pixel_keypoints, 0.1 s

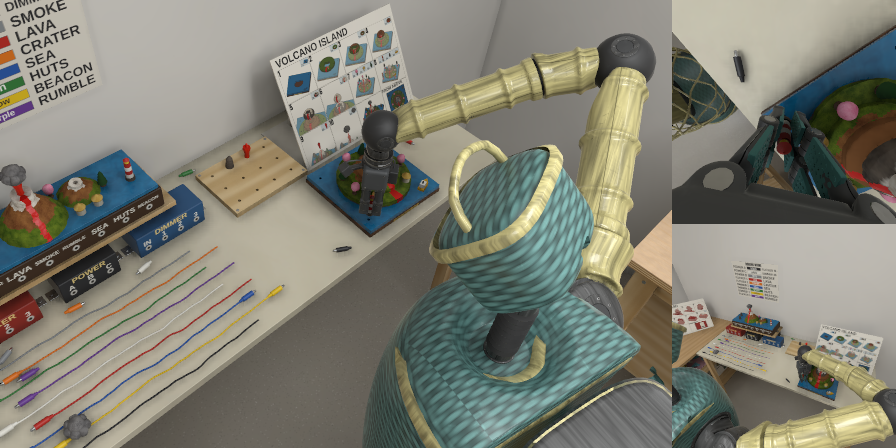R 82 -45 1529, -6 65 76, 14 -75 65, 12. Base. Camera 1204, 6 -65 -76

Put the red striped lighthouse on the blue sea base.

R539418501533478503534466500 B500500500
